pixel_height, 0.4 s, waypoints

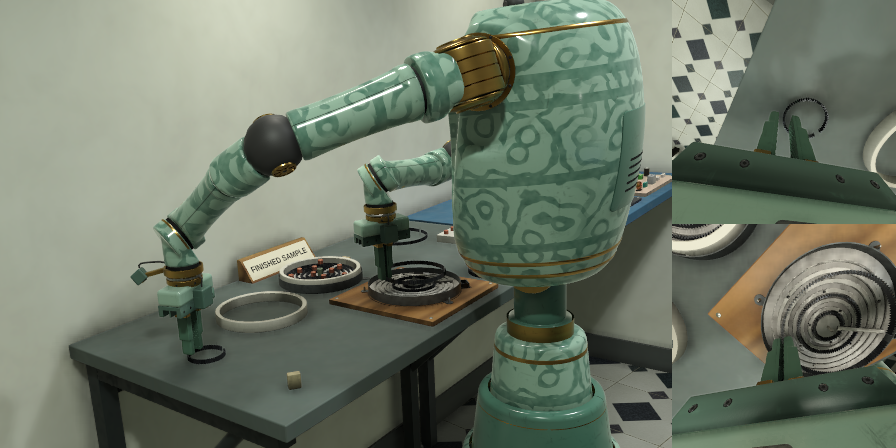R 70 485 1530, 1 100 0, 92 -1 40, 3. L -297 513 1267, -1 100 1, 38 0 93, 16. Base. Camera 551, -2 23 97, 100 7 0

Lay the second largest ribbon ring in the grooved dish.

R384276057500500501501 L192343039499501500500 B499500500
